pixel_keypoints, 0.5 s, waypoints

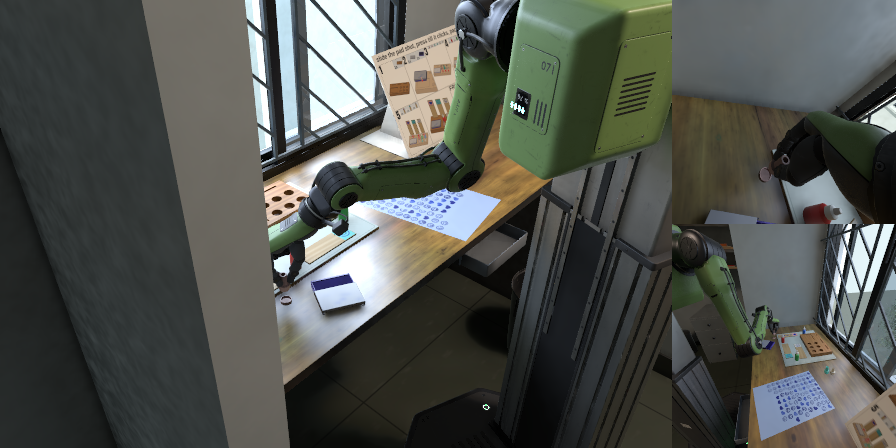R -100 103 1162, -1 82 57, -100 3 -7, 4, tips 15 37 124, 25 57 126, 6 55 125, -10 43 56. Base. Camera 1552, -2 -82 -57

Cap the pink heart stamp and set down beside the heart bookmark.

R431513501452583502443585505t505518493i496486494m500496498r500499500 B500500500
